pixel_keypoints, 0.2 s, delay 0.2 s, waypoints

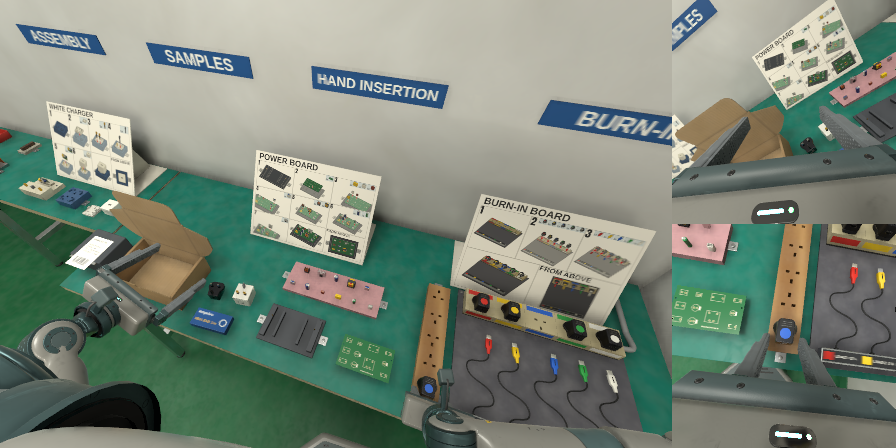R 213 404 701, 15 26 95, 95 24 -22, 52. L -375 101 710, 32 -36 88, 80 60 -4, 128. Base. Camera 839, 0 -66 -75

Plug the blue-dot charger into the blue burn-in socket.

R598783501582753495597760507 L295606500366591500317534500 B500500500
